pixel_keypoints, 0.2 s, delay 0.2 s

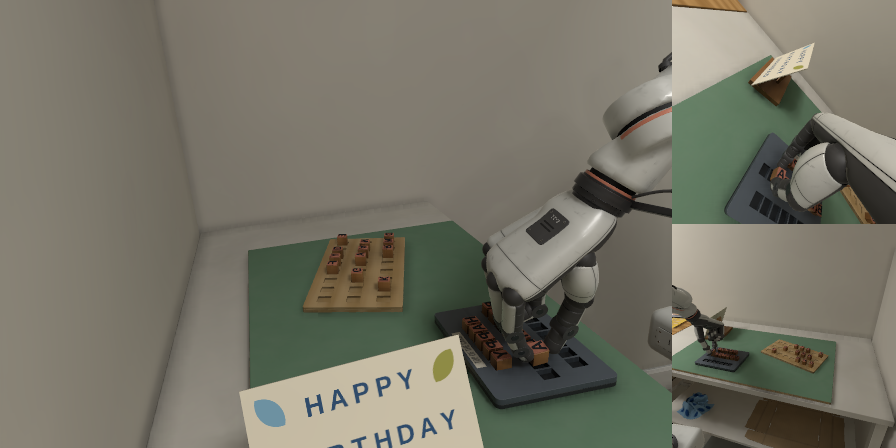R 252 153 613, 17 84 52, -97 24 -7, 6, tips 21 45 176, 23 81 178, 9 64 90, -14 60 80, -31 59 72. Base. Camera 431, -9 -94 -34

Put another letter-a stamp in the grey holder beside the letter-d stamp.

R702574504703684499689690499t502519494i503482493m500499500r500500500l501500500 B500500500
